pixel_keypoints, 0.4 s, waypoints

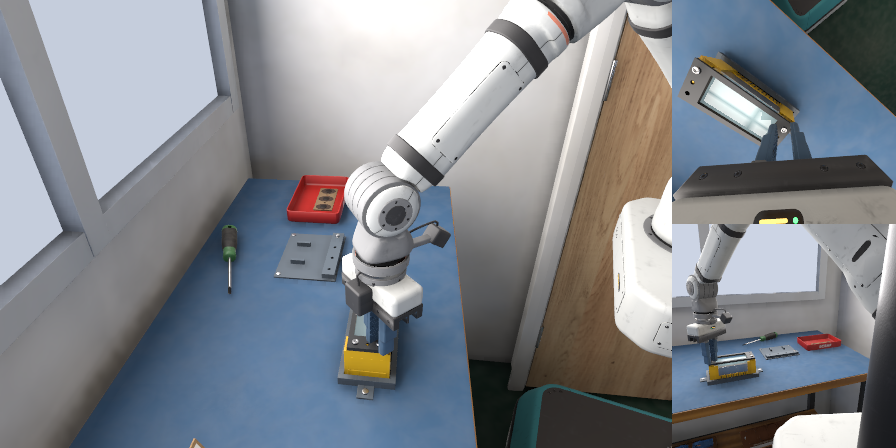R 61 160 660, 4 84 54, 55 43 -71, 18. Camera 1371, -3 -84 -54

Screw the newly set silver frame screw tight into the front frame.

R543564499535656497550677502
